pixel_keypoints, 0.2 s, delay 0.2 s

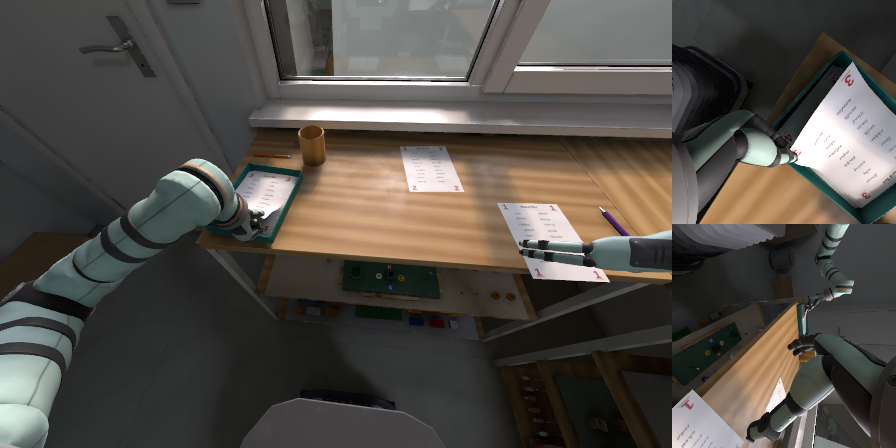R 362 44 357, 8 3 100, -99 -6 8, 81, tips 12 -19 98, 18 98 99, 4 98 100. L -173 -17 510, 24 -35 91, 11 -92 -38, 0, tips 12 -35 105, 14 -43 106, 5 -37 58. Base. Head 6 36. Camera 452, -3 -60 -80

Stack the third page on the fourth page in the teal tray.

R829556502t500500500i500500500m500500500 L389513498425473495425491502t501512499i499486500m500500505 B500500500
